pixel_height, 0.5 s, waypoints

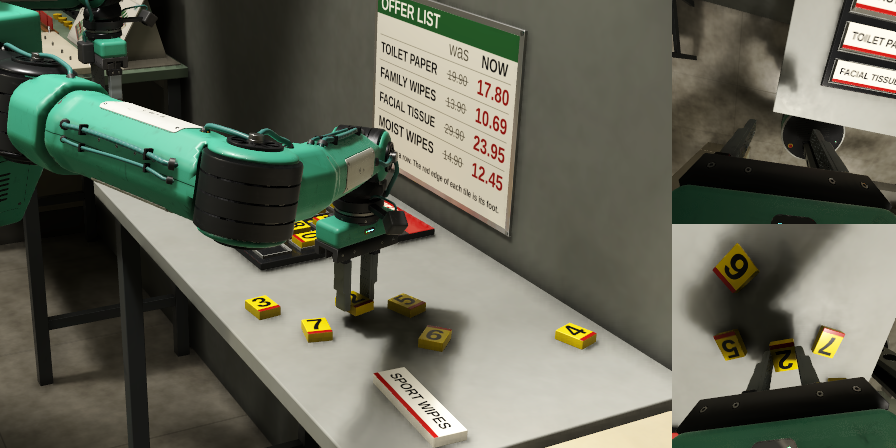R 38 658 1402, 0 100 1, -75 0 -66, 33. L -403 543 1964, 0 100 -1, 49 -1 -87, 80. Base. Camera 695, 1 37 93, 100 -2 0

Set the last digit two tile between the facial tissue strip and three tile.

R320242082499547501491 L107101152
